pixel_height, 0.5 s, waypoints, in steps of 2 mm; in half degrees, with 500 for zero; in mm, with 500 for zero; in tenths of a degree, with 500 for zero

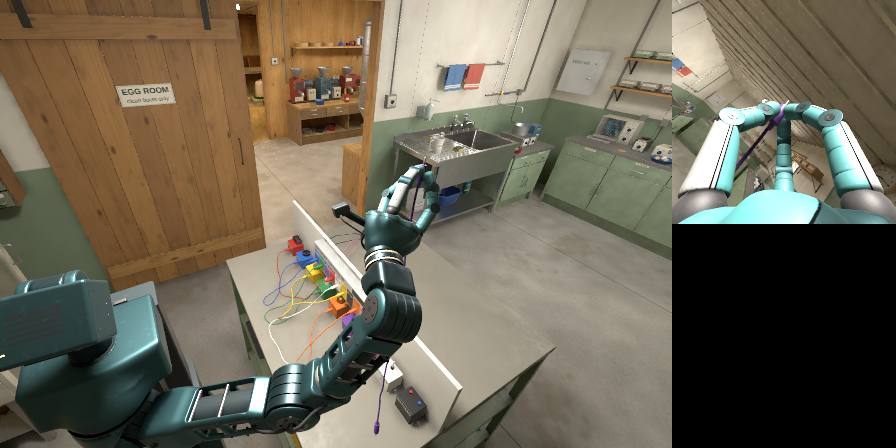R 148 221 483, 44 -61 66, 55 -40 -73, 8, tips 0 -14 152, 7 4 150, -13 7 153. Base. Camera 1943, 2 56 83, 100 -3 0

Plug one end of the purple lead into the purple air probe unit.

R402241774499495502492t500503499i500500500m504495497 B500500500
